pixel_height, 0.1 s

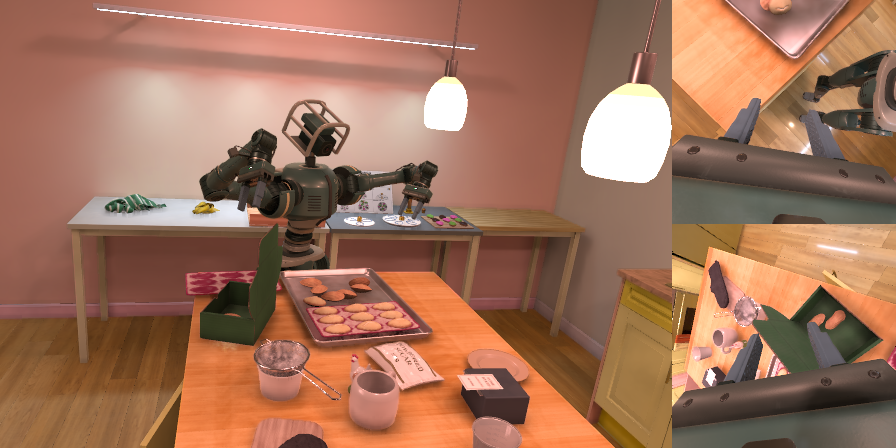R -217 360 1380, -9 79 -60, -71 37 59, 58. L 332 501 1970, -38 84 -40, -72 0 69, 58. Base. Camera 730, 2 28 96, 100 -8 0

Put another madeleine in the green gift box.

R261205370502479515500 L406213229 B500500500
